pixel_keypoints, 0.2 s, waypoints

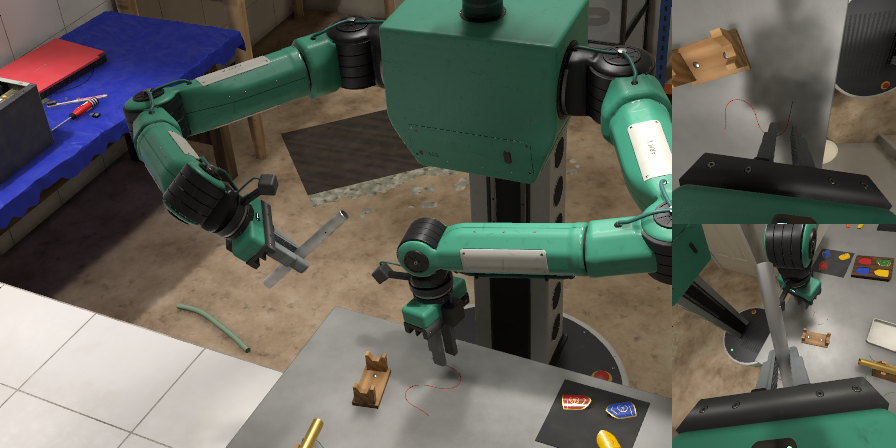R -58 55 1612, 72 48 50, 12 63 -77, 17. L 178 210 1678, 21 84 50, 66 -50 56, 20. Camera 1210, -11 -80 -59

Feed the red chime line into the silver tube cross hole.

R404496500461544496462557504 L597605503614684502602702504
